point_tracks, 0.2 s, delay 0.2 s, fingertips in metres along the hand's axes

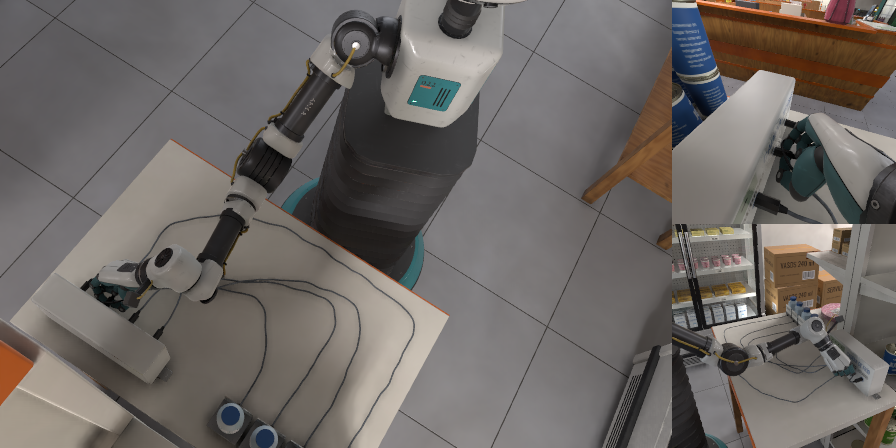R -478 170 1331, -40 70 60, -83 -54 8, 0, tips 15 36 105, 18 58 109, 6 45 63, -10 43 56, -22 42 51. Base. Camera 1399, 16 -38 -91
0: (118.8, 266.3, 1.259)
1: (111.6, 306.5, 1.330)
2: (103.9, 301.2, 1.332)
3 thumb: (0.015, 0.036, 0.105)
4 index: (0.018, 0.058, 0.109)
5 middle: (0.006, 0.045, 0.063)
6 ring: (-0.010, 0.043, 0.056)
7 little: (-0.022, 0.042, 0.051)
base: (0.000, 0.000, 0.000)

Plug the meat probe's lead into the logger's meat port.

0: (115.8, 269.5, 1.255)
1: (109.0, 310.2, 1.324)
2: (101.2, 305.0, 1.326)
3 thumb: (0.022, 0.063, 0.086)
4 index: (0.025, 0.031, 0.086)
6 ring: (-0.011, 0.043, 0.056)
7 little: (-0.021, 0.042, 0.051)
